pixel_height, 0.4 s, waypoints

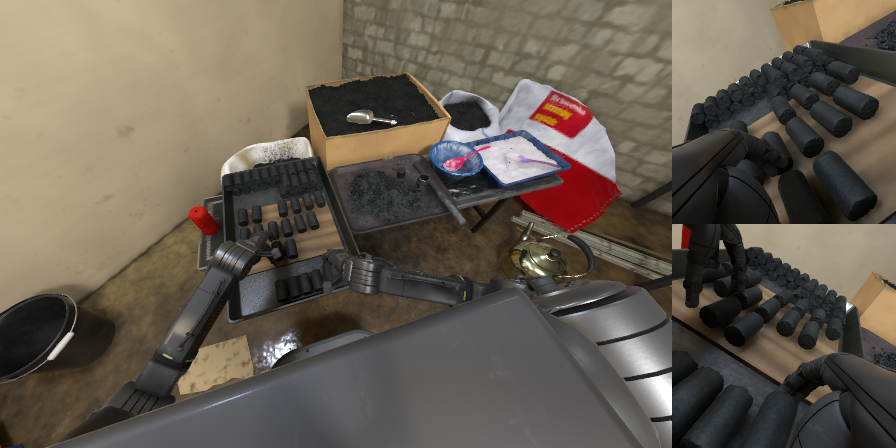R -17 629 249, -24 97 -7, -30 0 96, 58, tips 13 4 105, 20 75 105, 5 75 105, -8 35 48, -18 34 43. L -189 614 308, 25 97 7, 26 0 -96, 74, tips 12 4 105, 20 -83 106, 5 -83 105, -8 -34 55, -18 -33 50. Base. Camera 682, 0 84 55, 100 0 0

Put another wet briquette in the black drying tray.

R328274033499500502485t501509500i499495500m500496499r500501499l500501500 L273246061500500500501t500500500i500501500m500500500r500500499l500500500 B500500500
